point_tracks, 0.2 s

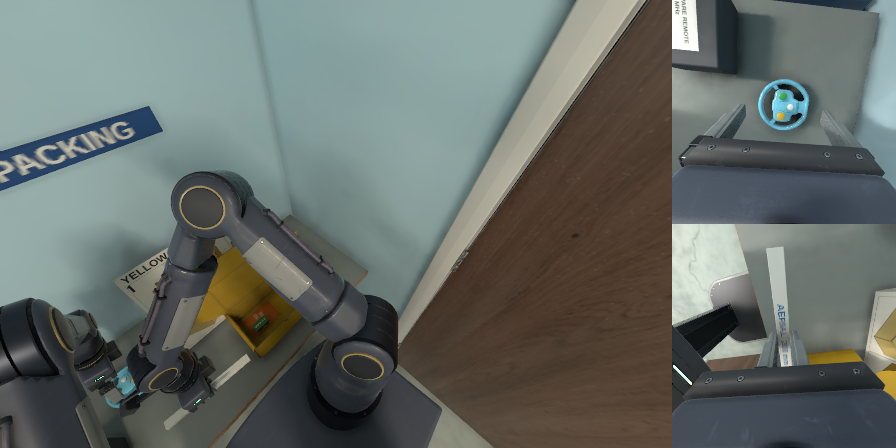R -309 396 583, 3 69 72, -68 -51 53, 17. L -577 392 613, -18 79 59, -75 -50 44, 109. Base. Camera 827, 0 -66 -75
0: (183.4, 374.9, 0.497)
1: (210.6, 393.4, 0.574)
2: (204.6, 380.2, 0.593)
10: (88.2, 355.3, 0.542)
11: (99.9, 358.3, 0.641)
12: (117.0, 397.9, 0.585)
base: (0.000, 0.000, 0.000)

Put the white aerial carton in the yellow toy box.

0: (199.4, 346.8, 0.509)
1: (224.8, 368.6, 0.585)
2: (219.5, 359.2, 0.601)
10: (88.3, 355.2, 0.542)
11: (100.0, 358.1, 0.641)
12: (117.2, 397.7, 0.585)
